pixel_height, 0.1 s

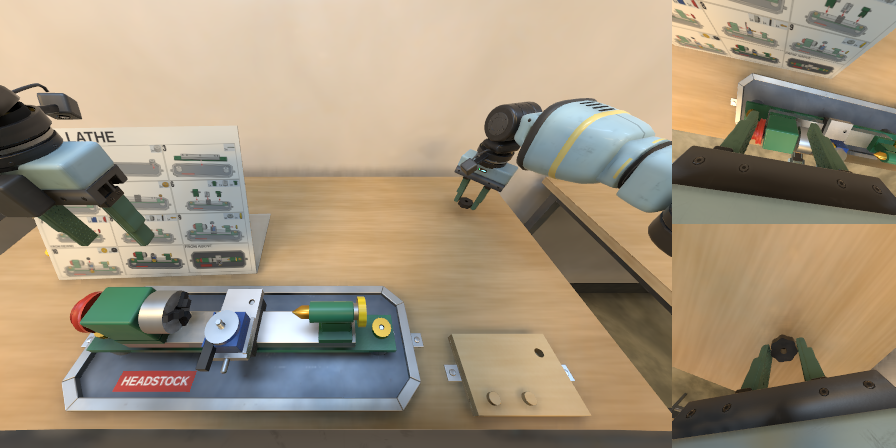R 350 396 464, -1 100 1, -71 -2 71, 35. L -297 229 198, 0 100 1, 100 0 1, 69. Base. Head 0 46. Camera 440, 0 72 69, 100 0 0

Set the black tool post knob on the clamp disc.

R459196068500484500465 L112234212 B500500500
